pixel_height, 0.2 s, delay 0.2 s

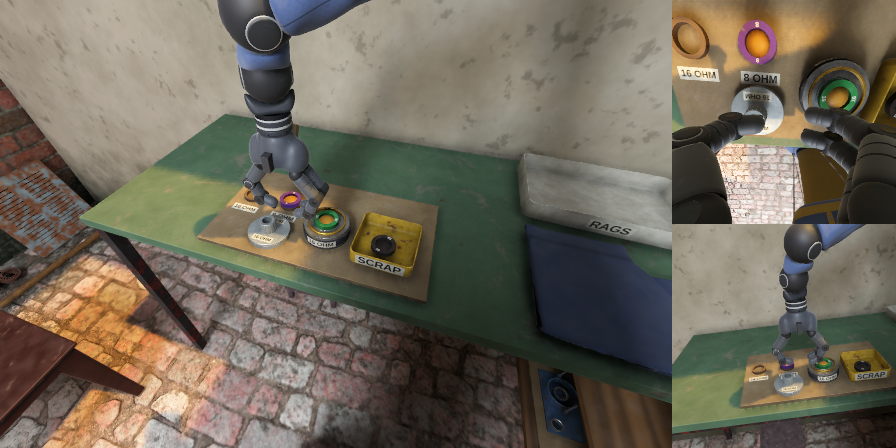R -103 406 454, 0 100 -1, 95 0 -31, 45, tips 0 -35 159, 15 33 160, -15 32 159. Camera 493, 0 71 71, 100 0 0

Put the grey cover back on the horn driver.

R266210080500555500501t500499500i500501500m500501500
